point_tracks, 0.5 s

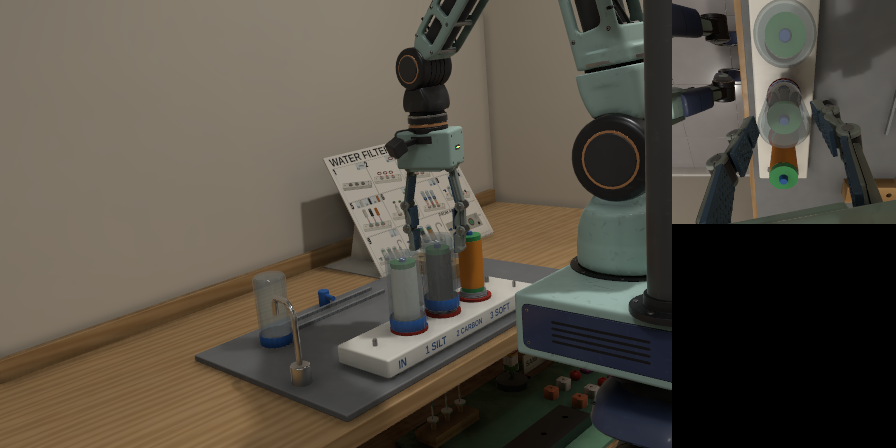R 168 24 1229, 11 97 23, -86 -3 52, 67. Base. Camera 1353, -11 -97 -22
0: (430.3, 166.3, 1.201)
1: (460.4, 238.5, 1.206)
2: (412.0, 236.4, 1.251)
base: (0.000, 0.000, 0.000)

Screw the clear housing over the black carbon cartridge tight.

0: (430.0, 166.4, 1.202)
1: (457.7, 236.3, 1.222)
2: (413.7, 238.7, 1.237)
